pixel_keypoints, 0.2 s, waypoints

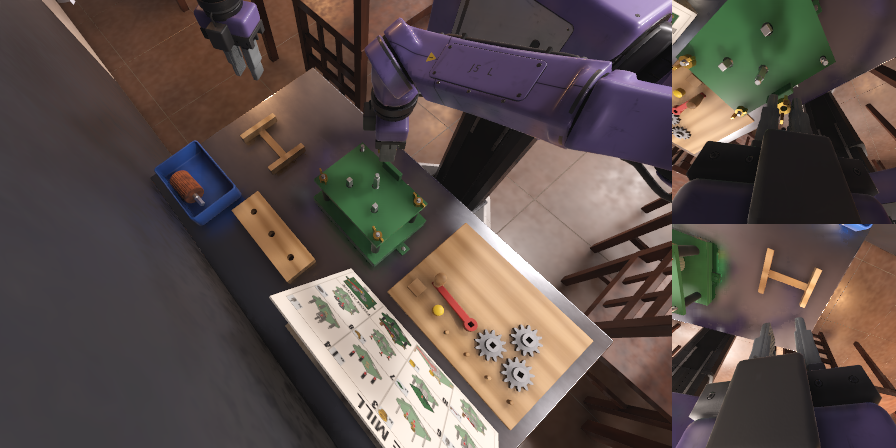R -171 -304 632, 7 36 93, -93 -31 18, 28. L 98 -141 619, 7 35 93, 8 -93 35, 17. Base. Camera 736, -6 -35 -93

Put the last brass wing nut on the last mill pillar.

R388177500 L531301554530360540530373550 B500500500
